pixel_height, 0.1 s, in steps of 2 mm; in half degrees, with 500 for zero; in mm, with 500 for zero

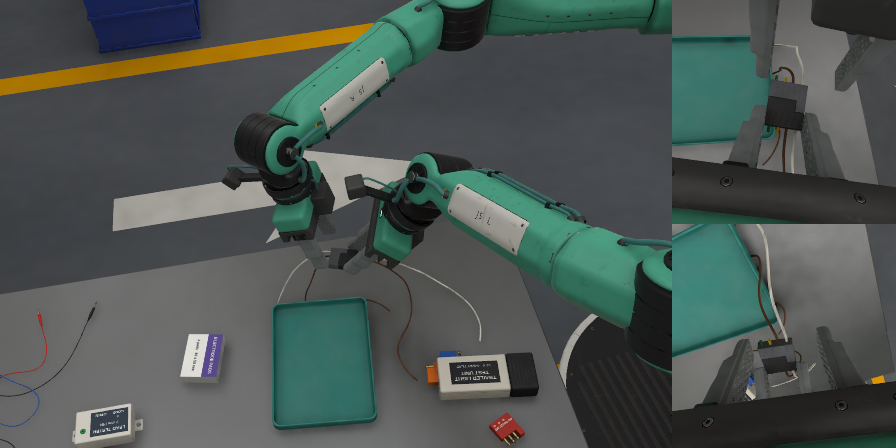R -83 911 747, 26 96 -4, 15 0 99, 56. L -36 920 730, -57 82 9, 16 0 99, 32. Camera 1843, -5 76 65, 100 7 0

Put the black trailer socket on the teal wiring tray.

R320227475 L351270458500500500490
